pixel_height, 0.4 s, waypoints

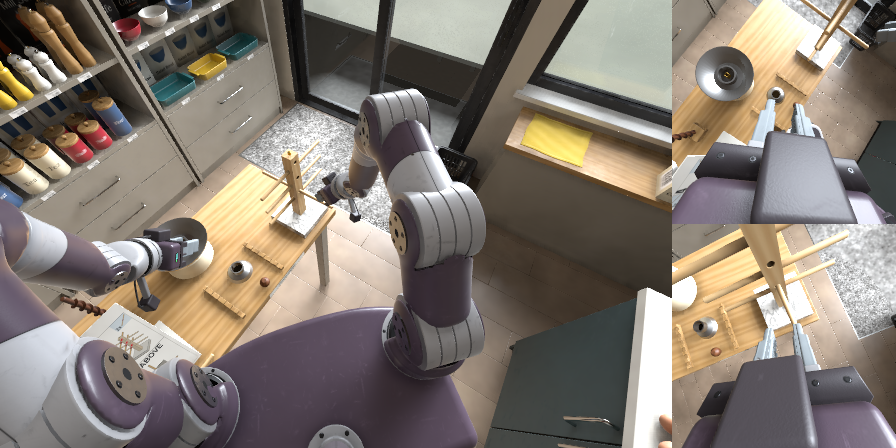R -37 714 552, -42 79 44, 72 0 69, 26. L -337 583 306, 7 80 60, 99 0 -13, 26. Base. Camera 971, 0 85 53, 100 0 0

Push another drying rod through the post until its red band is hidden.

R334200300500535499500 L185244386501515500500 B500500500
